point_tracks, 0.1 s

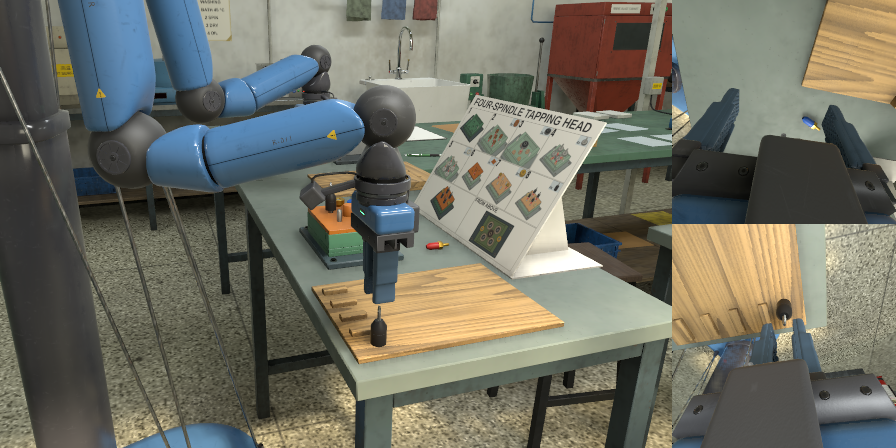R 57 85 743, 0 94 33, 31 32 -90, 20. L -48 -174 1410, 0 95 32, 94 -11 31, 94. Base. Camera 415, 0 -94 -33
0: (380.6, 200.1, 0.703)
1: (372.6, 281.2, 0.761)
2: (384.2, 294.1, 0.724)
10: (315.2, 104.5, 1.371)
11: (337.3, 151.7, 1.428)
12: (293.8, 154.9, 1.392)
base: (0.000, 0.000, 0.000)

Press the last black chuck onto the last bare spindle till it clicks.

0: (380.8, 203.6, 0.705)
1: (372.7, 284.3, 0.762)
2: (384.2, 297.3, 0.726)
10: (315.3, 104.5, 1.371)
11: (337.4, 151.7, 1.428)
12: (293.9, 154.9, 1.392)
